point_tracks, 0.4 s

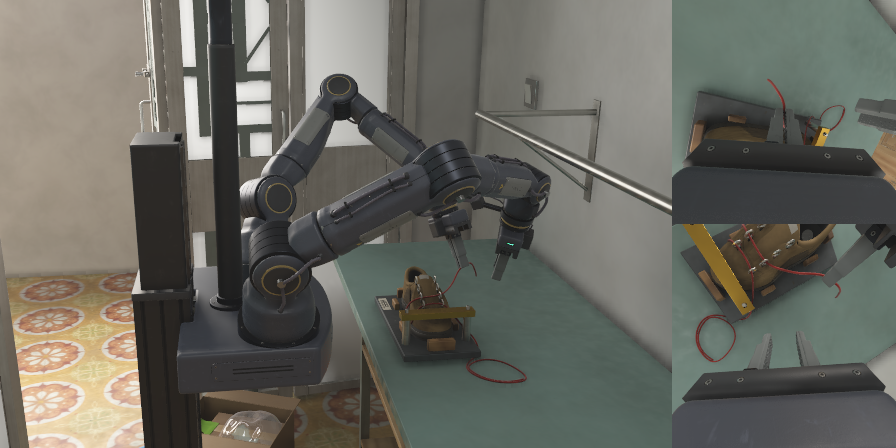R 356 98 1638, -15 81 56, 27 -52 81, 34. L 297 91 1757, 32 95 2, 35 -10 -93, 3. Base. Camera 1535, 0 -95 -30
0: (513.0, 223.5, 1.570)
1: (496.2, 274.9, 1.616)
2: (498.5, 261.0, 1.660)
10: (445.0, 213.2, 1.755)
11: (463.7, 261.2, 1.747)
12: (458.8, 261.7, 1.768)
base: (0.000, 0.000, 0.000)

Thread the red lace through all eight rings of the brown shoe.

0: (508.1, 227.4, 1.548)
1: (489.5, 277.6, 1.600)
2: (499.4, 265.2, 1.638)
10: (446.3, 206.9, 1.772)
11: (462.6, 253.9, 1.786)
12: (456.3, 253.9, 1.802)
